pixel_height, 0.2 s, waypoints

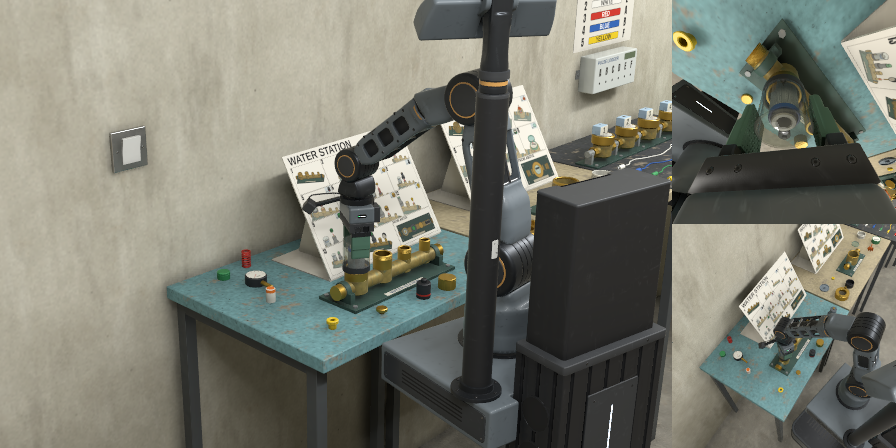R 44 764 1927, 0 100 0, -22 0 98, 58. Camera 885, 0 35 94, 100 0 0

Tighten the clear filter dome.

R355245123499550500492
